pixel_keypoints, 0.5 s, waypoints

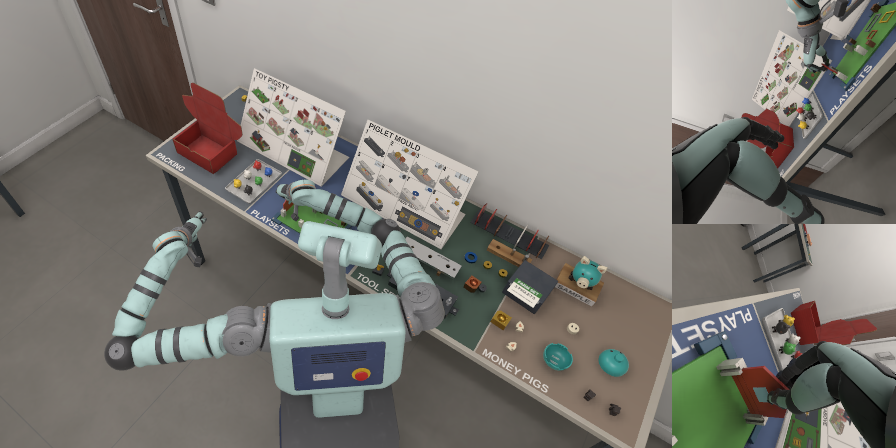R -165 -93 1757, 15 22 96, -85 -46 24, 0, tips 13 34 105, 18 45 105, 4 45 105. L -433 27 1540, -19 24 95, -37 88 -30, 81, tips 13 10 103, 18 -89 104, 3 -90 105. Base. Camera 1420, 2 -60 -80

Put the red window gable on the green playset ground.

R444448505456465504449459506t500498500i500503500m500502500 L357497500353533500367490500t500500500i500500500m500500500 B500500500
